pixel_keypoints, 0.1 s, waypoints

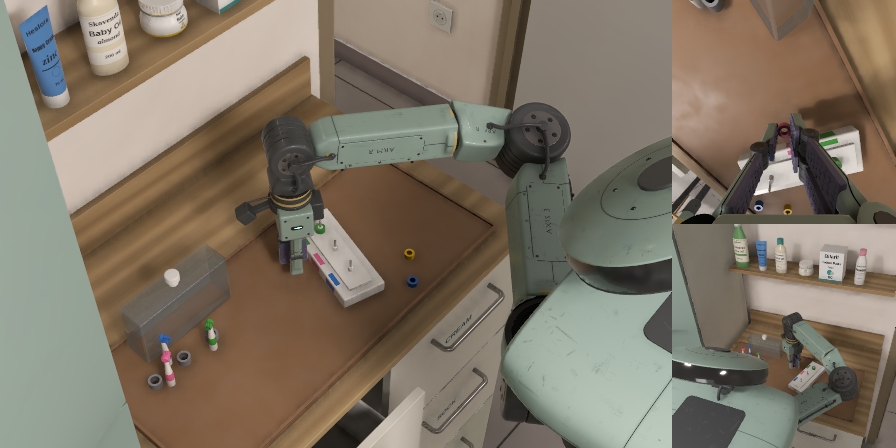R -66 57 1566, 1 67 74, -22 -72 66, 15. Base. Camera 1260, 0 -67 -74

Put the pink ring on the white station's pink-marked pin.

R461457493465545494462524492 B500500500
